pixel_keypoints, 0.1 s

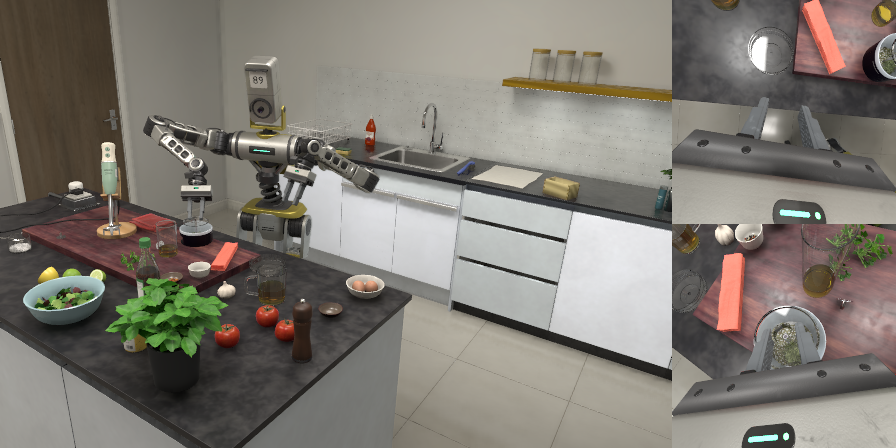R -525 -28 1991, 5 93 -38, -99 1 -10, 31. L -165 -86 1937, -35 93 -5, -76 -26 59, 42. Base. Camera 831, 3 -93 -36

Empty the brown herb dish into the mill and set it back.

R361448502366491502355492502
